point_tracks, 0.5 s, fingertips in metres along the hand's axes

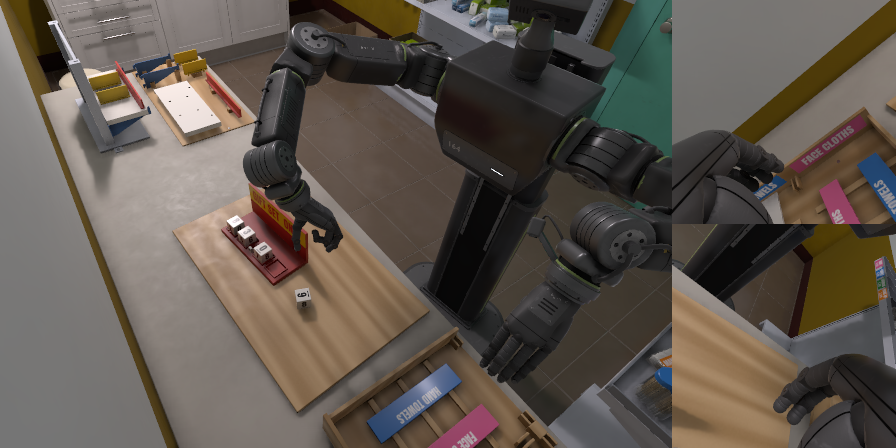R -45 42 833, -14 85 51, 96 0 27, 48, tips 12 9 105, 20 69 105, 5 70 105, -9 34 55, -18 33 50. L 247 170 604, -3 67 74, 75 -48 47, 81, tips 13 10 103, 18 -89 104, 3 -90 105, -11 -90 102, -24 -88 86. Base. Camera 828, 3 -67 -74
0: (319.9, 190.4, 0.772)
1: (295.3, 244.6, 0.823)
2: (328.9, 244.0, 0.842)
3 thumb: (0.012, 0.009, 0.105)
4 index: (0.020, 0.069, 0.105)
5 middle: (0.005, 0.070, 0.105)
6 ring: (-0.009, 0.034, 0.055)
7 little: (-0.018, 0.033, 0.050)
10: (540.4, 296.5, 0.515)
11: (526.0, 321.2, 0.628)
12: (486.9, 364.0, 0.581)
13 thumb: (0.013, 0.010, 0.103)
14 index: (0.018, -0.089, 0.104)
15 middle: (0.003, -0.090, 0.105)
16 ring: (-0.011, -0.090, 0.102)
17 little: (-0.024, -0.088, 0.086)
base: (0.000, 0.000, 0.000)

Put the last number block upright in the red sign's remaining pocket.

0: (309.1, 229.9, 0.826)
1: (286.6, 278.4, 0.878)
2: (318.4, 277.1, 0.897)
4 index: (0.020, 0.070, 0.105)
10: (540.1, 296.9, 0.515)
11: (525.8, 321.6, 0.627)
12: (486.7, 364.4, 0.581)
